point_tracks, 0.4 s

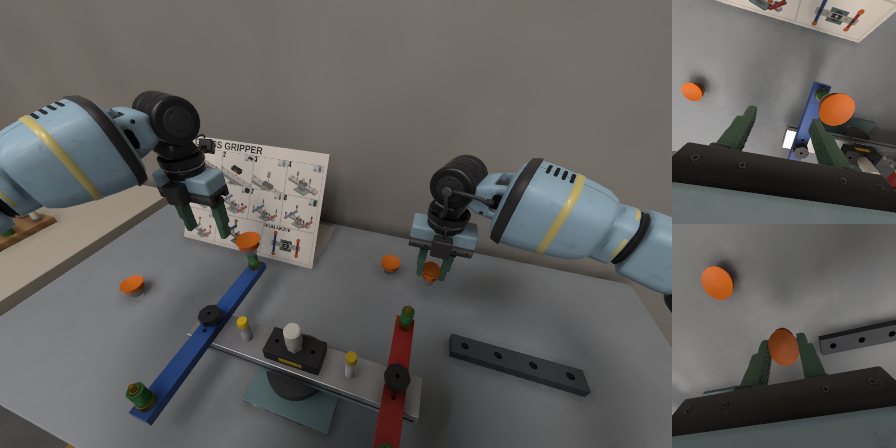R 196 97 565, 0 80 61, 94 20 -26, 33. L -252 7 537, 1 80 61, 95 18 -25, 69. Base. Camera 543, 0 -79 -61
0: (444.3, 223.9, 0.492)
1: (416.9, 266.9, 0.572)
2: (443.7, 273.3, 0.558)
10: (185.8, 170.5, 0.464)
11: (225.8, 230.7, 0.525)
12: (188.0, 222.2, 0.548)
base: (0.000, 0.000, 0.000)

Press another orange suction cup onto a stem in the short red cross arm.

0: (441.6, 209.3, 0.403)
1: (410.8, 263.3, 0.481)
2: (439.9, 270.2, 0.468)
10: (143.6, 192.2, 0.494)
11: (185.9, 246.6, 0.556)
12: (151.4, 237.5, 0.578)
